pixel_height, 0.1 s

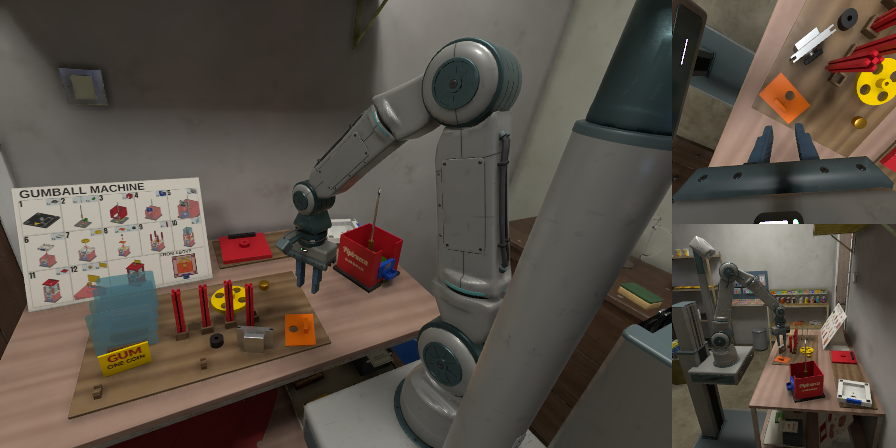R -22 476 619, 0 100 1, -87 0 50, 31. Base. Camera 615, 4 45 89, 100 -9 0

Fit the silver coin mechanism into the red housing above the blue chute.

R296290135500537500500 B500500500
